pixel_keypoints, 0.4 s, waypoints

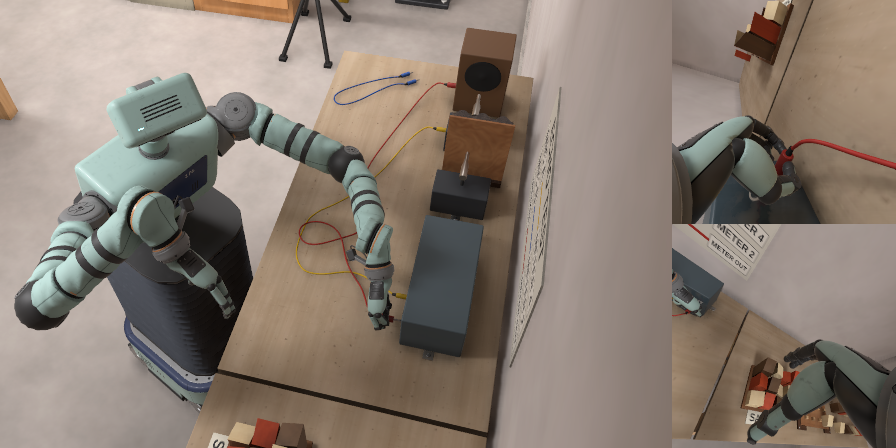R -227 129 1228, 2 61 79, 77 49 -41, 81, tips 13 -10 103, 18 89 104, 3 90 105. L 116 218 1538, 39 63 67, 25 -77 59, 4, tips 14 -27 90, 16 -49 91, 5 -37 55. Base. Camera 1387, -3 -61 -79

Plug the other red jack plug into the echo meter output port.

R362548500356583500394627500 L533597500553639498552648500t501488494i502512493m500499499 B500500500
